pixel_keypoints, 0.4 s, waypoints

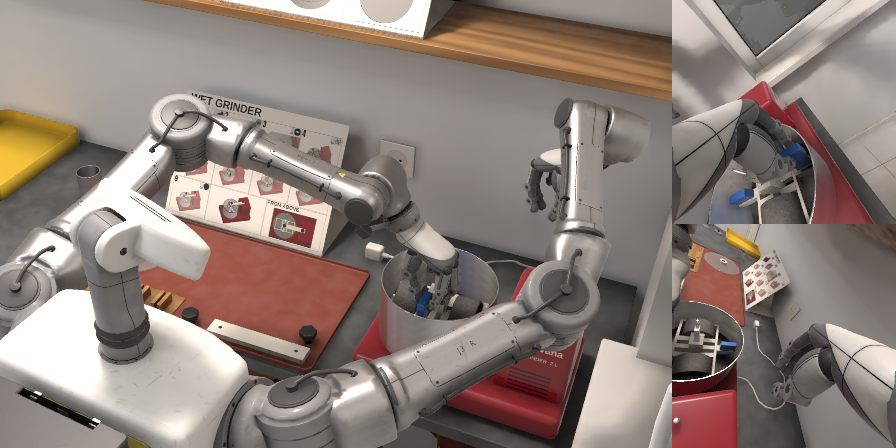R 379 -27 1530, -1 81 59, -51 -51 69, 20, tips 16 33 134, 26 69 135, 7 69 135, -11 43 72. L 162 133 1500, -2 82 57, -92 -25 32, 9, tips 16 -35 134, 26 -59 136, 7 -60 135, -11 -47 60. Base. Camera 1197, 1 -81 -59

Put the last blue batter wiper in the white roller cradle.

R717391500t501500500i500501500m500500500r500500500 L597534505585613503597618505t503480493i497512496m499509496r500501500
